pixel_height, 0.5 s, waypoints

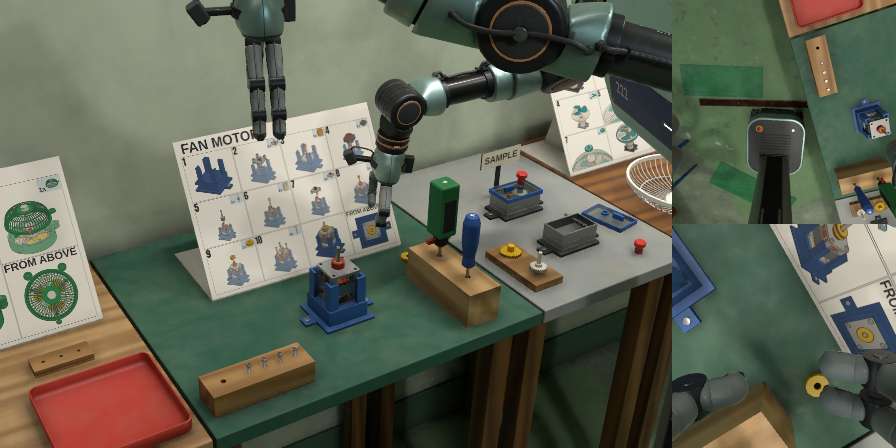R 89 835 1512, -13 99 6, -2 -7 100, 40, tips 0 -29 130, 12 27 131, -12 28 131. L -86 419 1039, -1 100 1, -20 -1 98, 126, tips 0 75 145, 12 -74 147, -12 -74 147. Base. Camera 964, 1 49 87, 100 -1 0

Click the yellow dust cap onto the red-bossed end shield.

R404234061489568489499t500499500i500499500m500500500 L260102545 B500500500
